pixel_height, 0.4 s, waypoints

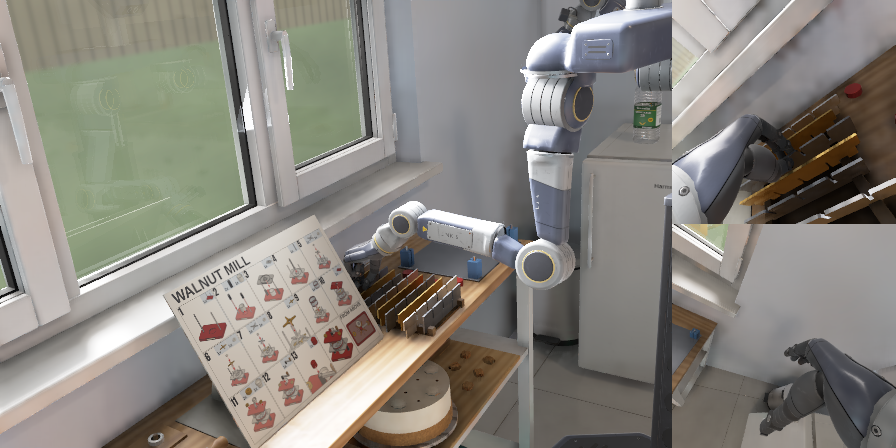R 580 284 1880, 0 100 0, -65 0 76, 96, tips 15 -12 123, 21 106 124, 4 106 125, -13 107 122, -28 104 102. L -5 656 1431, -14 99 10, 81 17 -57, 0, tips 15 -40 124, 24 -54 126, 6 -54 125, -10 -41 57, -21 -41 52. Base. Camera 706, -3 33 94, 99 10 0

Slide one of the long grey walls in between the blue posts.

R552075422500500500500 L362279059500500500500t501490496i498505499m500504498r499498498l500500500 B500500500
